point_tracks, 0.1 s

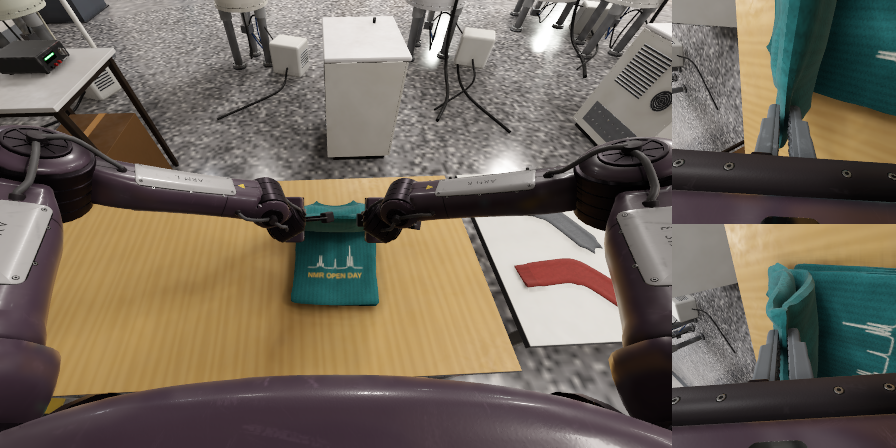R 97 -18 764, 0 -8 100, 0 100 8, 8. L -105 -19 765, 0 -8 100, 0 100 8, 8. Base. Head 0 54. Camera 830, 0 -58 -82
0: (375.3, 219.5, 0.645)
1: (368.9, 211.9, 0.763)
2: (368.9, 221.4, 0.765)
10: (291.7, 219.0, 0.645)
11: (298.5, 221.1, 0.766)
12: (298.4, 211.5, 0.764)
base: (0.000, 0.000, 0.000)
head: (-0.001, 0.950)

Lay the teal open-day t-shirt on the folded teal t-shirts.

0: (375.3, 220.9, 0.645)
1: (368.9, 213.1, 0.763)
2: (368.8, 222.5, 0.765)
10: (291.7, 220.7, 0.645)
11: (298.5, 222.5, 0.765)
12: (298.4, 212.9, 0.763)
